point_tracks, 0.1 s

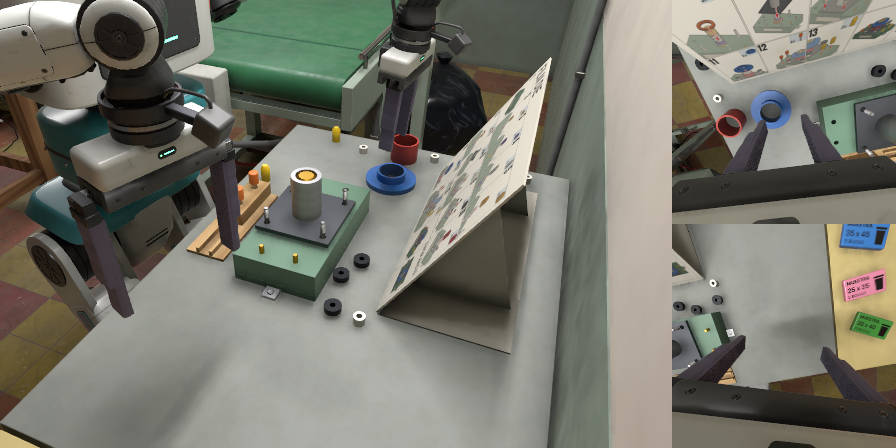R -169 47 575, -1 79 61, -66 45 -60, 128. L 105 -161 965, -9 77 63, -46 53 -71, 58. Base. Camera 577, 2 -79 -61
0: (157.2, 172.2, 0.502)
1: (231.5, 235.1, 0.619)
2: (116.1, 303.8, 0.530)
10: (404.1, 71.6, 0.889)
11: (384.1, 143.5, 0.937)
12: (400.8, 125.9, 0.992)
base: (0.000, 0.000, 0.000)

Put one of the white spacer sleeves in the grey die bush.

0: (157.5, 171.6, 0.502)
1: (231.7, 234.7, 0.619)
2: (116.2, 303.3, 0.530)
10: (419.4, 72.7, 0.928)
11: (402.4, 142.5, 0.975)
12: (414.6, 124.7, 1.032)
